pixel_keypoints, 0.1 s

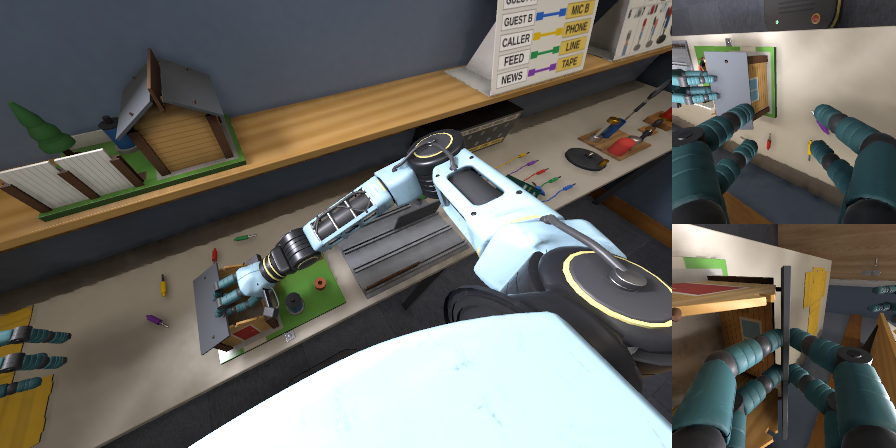R -250 178 495, -80 57 16, -41 -34 -85, 0, tips 18 -6 130, 19 9 130, -19 8 131, -19 -6 131. L -456 213 348, 45 33 83, -78 60 18, 49, tips 19 33 131, 19 -33 131, -19 -33 131, -19 33 131. Base. Head -26 54. Camera 1410, 0 -58 -81

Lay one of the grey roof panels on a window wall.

R429575510394618515384618504t500520489i500468479m500466476r500532477 L096732500195719501221685499t500500500i500500500r500500500 B500500500
